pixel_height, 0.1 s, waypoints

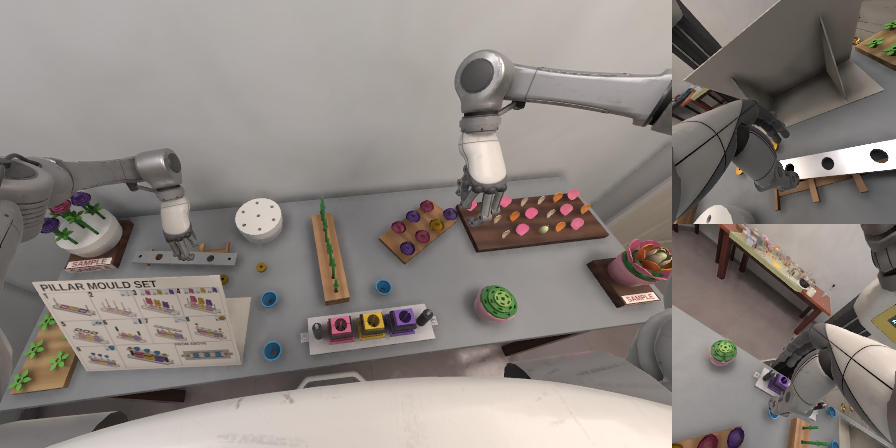R 277 444 355, 0 100 0, 11 0 -99, 58, tips 13 14 134, 26 88 136, 7 88 135, -11 44 71. L -428 683 395, -4 100 -2, -31 1 95, 56, tips 13 -15 134, 26 -86 136, 7 -87 135, -11 -43 72. Base. Head -6 55. Camera 785, 0 82 57, 100 0 0

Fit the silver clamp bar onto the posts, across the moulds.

R468203341500500500501t499499500i500500500m501500500r500500500 L178249069499533509501t500500500i500500500m500500500r500500499 B500500500 E503500
